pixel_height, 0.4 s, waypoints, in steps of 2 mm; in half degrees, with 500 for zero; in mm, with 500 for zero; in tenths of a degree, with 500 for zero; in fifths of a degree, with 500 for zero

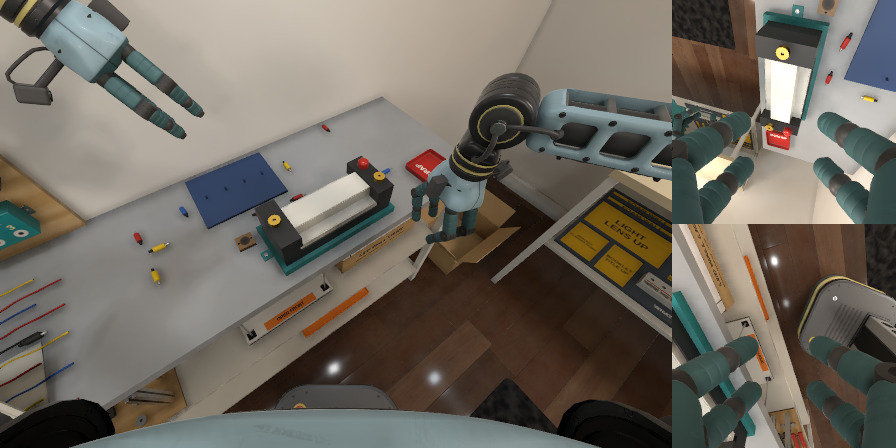R 176 410 284, -10 99 -4, 34 0 -94, 34, tips 19 -25 131, 19 25 131, -19 25 131, -19 -25 130. L -216 227 341, 51 86 8, -60 28 75, 45, tips 19 30 131, 19 -30 131, -19 -30 131, -19 30 131. Base. Head 0 55. Camera 1363, 0 82 57, 100 0 0

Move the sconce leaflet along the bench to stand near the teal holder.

R432223476500500500499t500500500i500500500m500500500r500500500 L177113568500500500501t500500500i500499500m500500500r500500500 B422604501
